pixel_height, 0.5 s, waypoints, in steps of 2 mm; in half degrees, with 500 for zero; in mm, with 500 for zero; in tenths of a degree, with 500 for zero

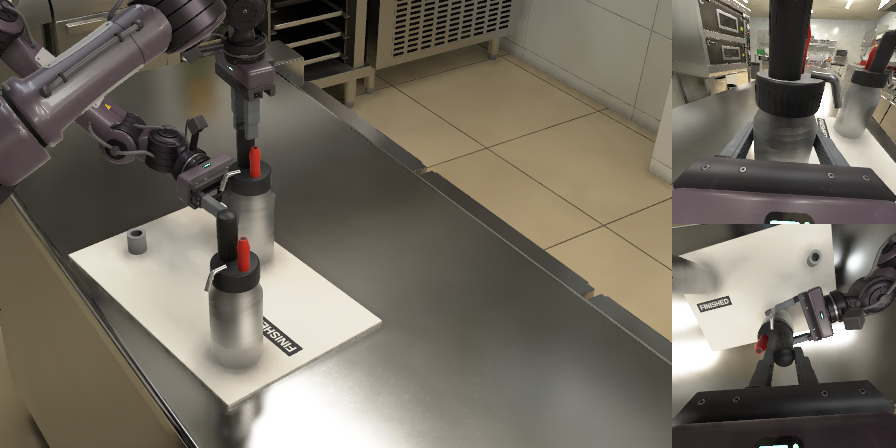R -115 768 1398, 0 100 0, -54 0 84, 28. L -108 914 1383, 76 14 -64, -64 0 -77, 76. Base. Camera 1890, 2 56 83, 100 -4 0

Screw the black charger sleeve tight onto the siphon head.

R245125561500481500511 L250207488500498500491 B500500500
